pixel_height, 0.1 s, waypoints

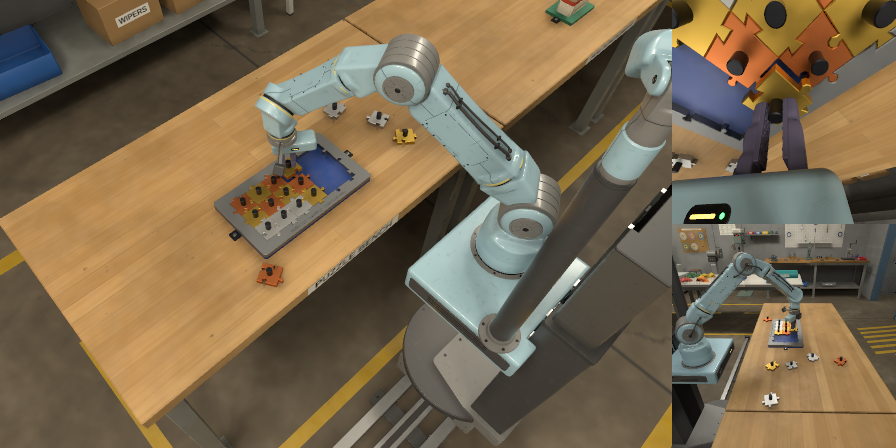R -116 999 832, 1 100 0, -98 1 -19, 13. Base. Camera 1060, 1 84 55, 100 -1 0

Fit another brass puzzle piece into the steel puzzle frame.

R285163057500500500487 B500499500
